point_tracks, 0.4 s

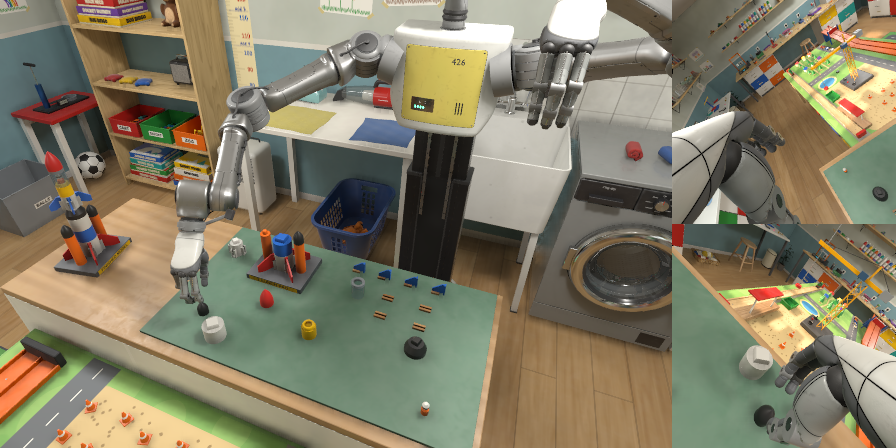R -335 162 1042, 3 81 59, -14 59 -80, 38, tips 14 24 134, 26 78 136, 7 78 136, -11 43 71. L 313 -185 640, 2 80 59, 39 -55 74, 104, tips 9 10 133, 25 -112 135, 7 -113 135, -11 -113 131. Base. Camera 830, -1 -81 -59
0: (188.4, 251.5, 0.971)
1: (204.2, 280.5, 1.065)
2: (194.9, 297.2, 1.019)
3: (0.014, 0.024, 0.134)
4: (0.026, 0.078, 0.136)
5: (0.007, 0.078, 0.136)
6: (-0.011, 0.043, 0.071)
10: (565.2, 14.4, 0.569)
11: (542.1, 88.3, 0.685)
12: (539.4, 116.0, 0.594)
13: (0.009, 0.010, 0.133)
14: (0.025, -0.112, 0.135)
15: (0.007, -0.113, 0.135)
16: (-0.011, -0.113, 0.131)
base: (0.000, 0.000, 0.000)

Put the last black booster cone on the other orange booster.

0: (187.4, 258.2, 0.979)
1: (202.6, 286.4, 1.073)
2: (193.3, 303.2, 1.027)
3: (0.014, 0.023, 0.134)
6: (-0.011, 0.043, 0.072)
10: (565.8, 14.0, 0.569)
11: (542.5, 88.0, 0.686)
12: (539.8, 115.6, 0.595)
